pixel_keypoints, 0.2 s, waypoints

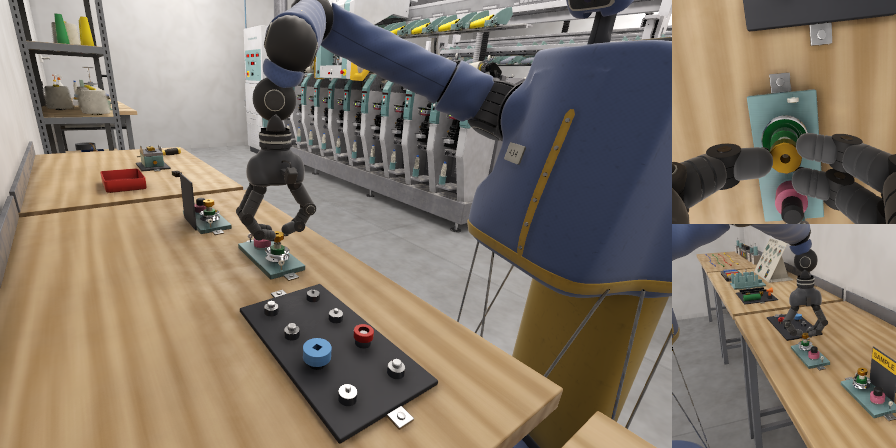R -120 22 755, -4 93 36, -90 13 -41, 16, tips 0 -21 159, 15 19 161, -15 18 160. Camera 365, 5 -93 -36

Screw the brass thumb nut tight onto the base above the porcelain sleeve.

R440429499446514496435516503t500512494i500488493m500488494
